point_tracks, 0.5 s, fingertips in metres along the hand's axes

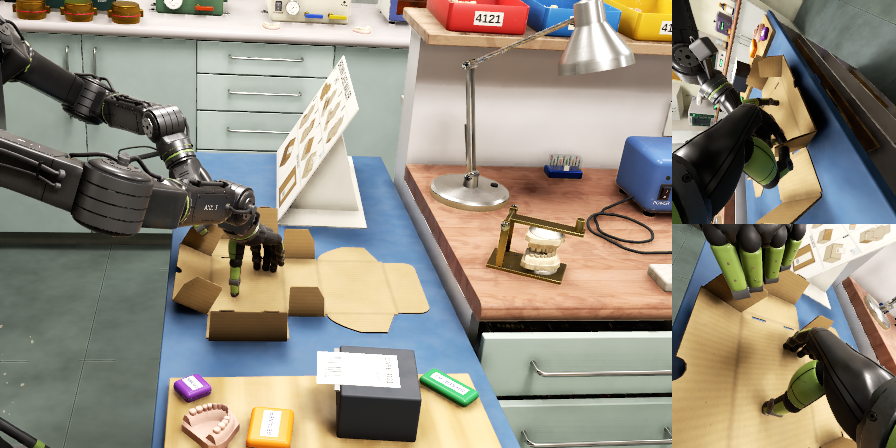R -161 96 1547, -6 90 44, 35 -39 85, 91, tips 15 -6 123, 20 97 125, 4 101 124, -13 98 122, -28 98 105. L -246 15 1611, 36 79 49, -23 -43 87, 0, tips 17 -37 105, 19 -51 108, 7 -45 62, -10 -43 56, -22 -41 51. Base. Camera 778, 8 -90 -43
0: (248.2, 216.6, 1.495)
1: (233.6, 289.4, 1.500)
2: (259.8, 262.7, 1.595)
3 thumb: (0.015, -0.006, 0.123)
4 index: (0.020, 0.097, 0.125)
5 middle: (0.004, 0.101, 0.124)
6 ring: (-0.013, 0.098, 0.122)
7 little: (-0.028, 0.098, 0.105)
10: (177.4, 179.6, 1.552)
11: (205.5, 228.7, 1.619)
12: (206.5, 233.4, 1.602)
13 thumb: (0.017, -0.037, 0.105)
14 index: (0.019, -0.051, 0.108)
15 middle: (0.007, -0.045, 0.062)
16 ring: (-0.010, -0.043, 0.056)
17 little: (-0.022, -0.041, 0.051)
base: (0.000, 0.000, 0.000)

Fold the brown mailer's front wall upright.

0: (247.2, 227.7, 1.503)
1: (232.5, 298.6, 1.508)
2: (255.2, 277.1, 1.593)
3 thumb: (0.013, 0.002, 0.125)
4 index: (0.021, 0.098, 0.126)
5 middle: (0.005, 0.083, 0.127)
7 little: (-0.028, 0.098, 0.106)
10: (208.0, 175.2, 1.558)
11: (219.9, 229.2, 1.624)
12: (221.2, 234.0, 1.606)
13 thumb: (0.021, -0.057, 0.093)
14 index: (0.024, -0.032, 0.093)
15 middle: (0.007, -0.044, 0.063)
16 ring: (-0.010, -0.044, 0.055)
